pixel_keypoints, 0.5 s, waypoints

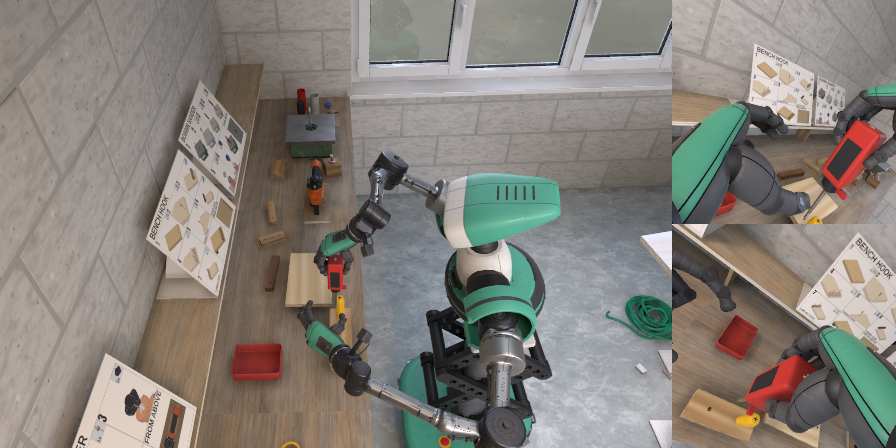R -2 128 1432, 3 73 68, -100 0 5, 36, tips 15 22 124, 21 72 125, 4 73 125, -13 70 122, -28 68 109. L -28 230 1368, 9 -41 91, 95 32 5, 74, tips 15 -2 124, 23 -91 125, 6 -91 125, -10 -40 66, -22 -39 60. Base. Camera 2256, -3 -73 -69

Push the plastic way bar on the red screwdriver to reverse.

R490497513499546509485543513t502540484i499475492m500487496r500493498l500500500 L480648556505610544472589540t500500500i500500500m500500500r500500500l500500500 B500500500
